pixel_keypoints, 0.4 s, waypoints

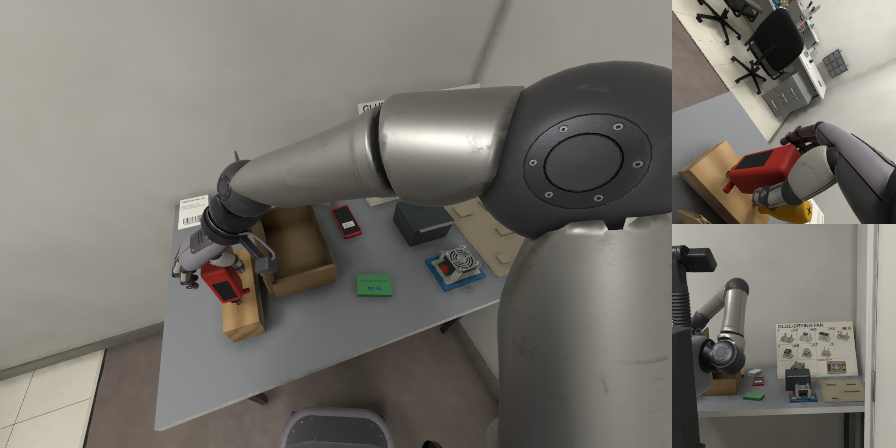R -203 87 434, -4 55 83, -94 25 -22, 63, tips 13 2 104, 18 77 106, 3 77 105, -11 78 102. Base. Head 2 50. Camera 587, 0 -65 -76

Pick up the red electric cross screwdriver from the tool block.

R356536541408573530361594534t500500500i500500500m500500500r500500500 B500500500
